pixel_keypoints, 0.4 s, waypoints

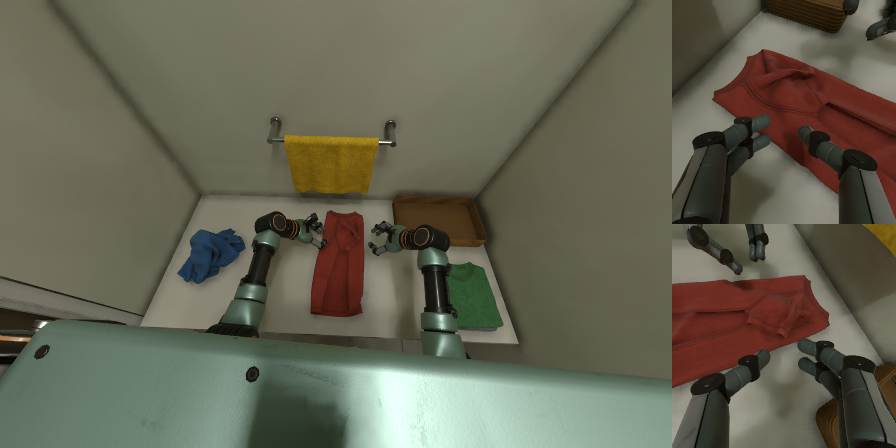R 135 50 785, -47 3 88, 42 -87 25, 30, tips 0 -24 146, 12 23 146, -12 23 146. L -48 42 826, 58 16 80, 41 79 -46, 30, tips 0 24 146, 12 -23 146, -12 -23 146. Base. Head 5 57. Camera 790, 0 -54 -84

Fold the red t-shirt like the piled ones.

R549493624521505588529488603t500500500i500500500m500500500 L471487561496500555488482557t500501500i500500500m500500500 B500500500
